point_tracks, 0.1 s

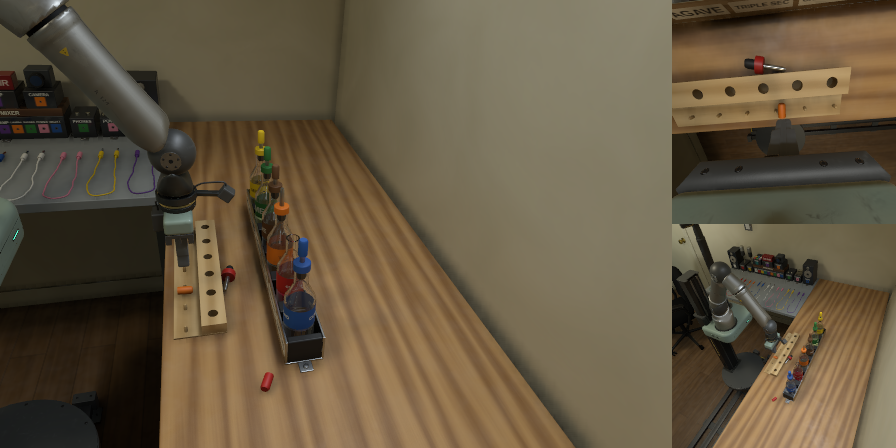R -293 68 903, -9 84 54, 27 54 -80, 0. Base. Camera 655, 9 -84 -53
0: (176.7, 204.5, 0.838)
1: (182.3, 255.3, 0.911)
2: (182.5, 261.5, 0.895)
base: (0.000, 0.000, 0.000)

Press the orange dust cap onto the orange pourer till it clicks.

0: (176.9, 204.6, 0.838)
1: (182.4, 255.4, 0.911)
2: (182.6, 261.6, 0.895)
